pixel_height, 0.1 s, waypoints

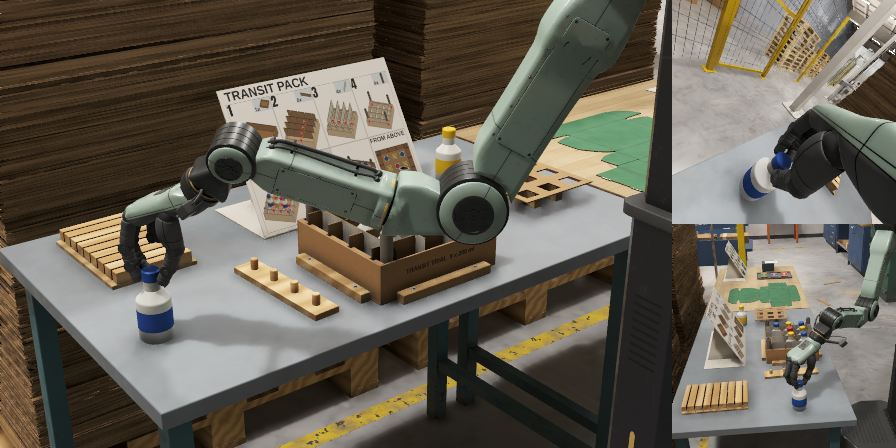R -298 665 1377, -13 99 6, -88 -14 46, 21, tips 19 35 148, 31 75 150, 8 75 150, -13 49 74. Base. Camera 780, -1 39 92, 100 2 0

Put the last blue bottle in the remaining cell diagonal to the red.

R151271115500500500485t501514496i499493498m500495498r500500497 B500500500
